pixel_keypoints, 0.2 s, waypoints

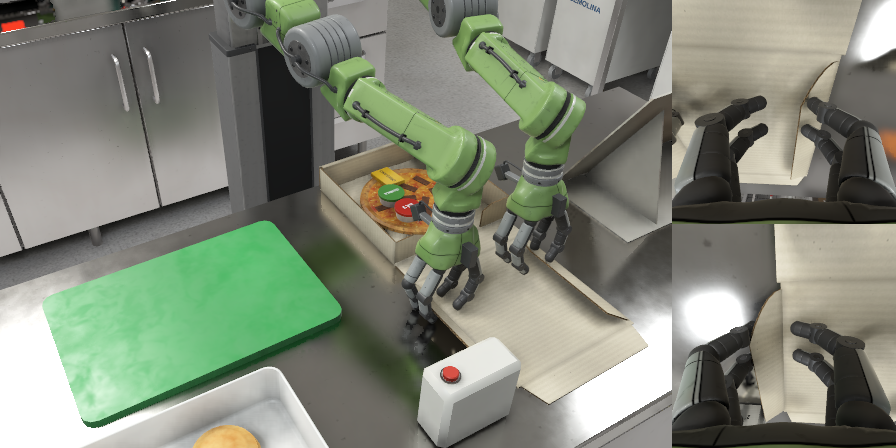R 164 120 1062, -2 82 58, 85 -29 44, 33, tips 18 -34 147, 18 15 142, -18 18 143, -18 -31 147. L 317 51 1118, 3 83 56, 85 -32 42, 44, tips 18 33 147, 18 -27 146, -18 -27 146, -18 30 146. Base. Camera 780, 0 -77 -63

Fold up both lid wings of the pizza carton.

R612525506585628501622604509t501500500i500520506m500501501r500500499 L720418494721504494695522495t500498499i500496500m500496500r500502500 B500499500
